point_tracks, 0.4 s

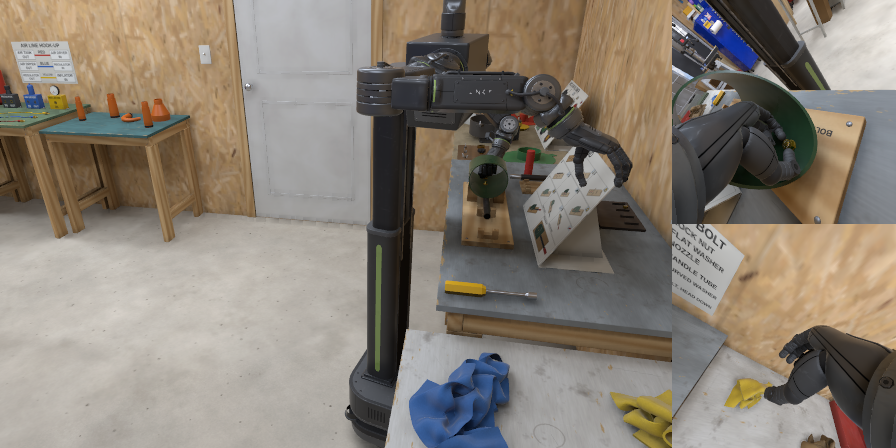R 500 -83 933, 21 92 34, 87 -2 -49, 45, tips 12 11 105, 18 67 105, 3 68 105, -11 68 102, -23 70 92. L 556 -169 1827, 2 90 43, 74 -31 60, 8, tips 16 -24 90, 16 -52 91, 6 -37 58, -8 -34 52, -18 -34 46. Base. Camera 1595, -3 -90 -43
0: (597.0, 116.1, 0.892)
1: (580.1, 180.1, 0.949)
2: (618.8, 177.7, 0.917)
3: (0.012, 0.011, 0.105)
4: (0.018, 0.067, 0.105)
5: (0.003, 0.068, 0.105)
6: (-0.011, 0.068, 0.102)
7: (-0.023, 0.070, 0.092)
10: (488.6, 146.0, 1.775)
11: (487.1, 176.4, 1.835)
12: (482.9, 178.3, 1.818)
13: (0.016, -0.024, 0.090)
14: (0.016, -0.052, 0.091)
15: (0.006, -0.037, 0.058)
16: (-0.008, -0.034, 0.052)
17: (-0.018, -0.034, 0.046)
base: (0.000, 0.000, 0.000)

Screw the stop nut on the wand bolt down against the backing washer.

0: (596.0, 115.9, 0.892)
1: (579.3, 179.8, 0.949)
2: (617.9, 177.5, 0.917)
10: (488.1, 145.6, 1.779)
11: (483.2, 175.7, 1.843)
12: (486.6, 178.2, 1.818)
13: (0.015, -0.025, 0.090)
14: (0.015, -0.054, 0.091)
15: (0.006, -0.036, 0.061)
16: (-0.008, -0.034, 0.054)
17: (-0.018, -0.034, 0.047)
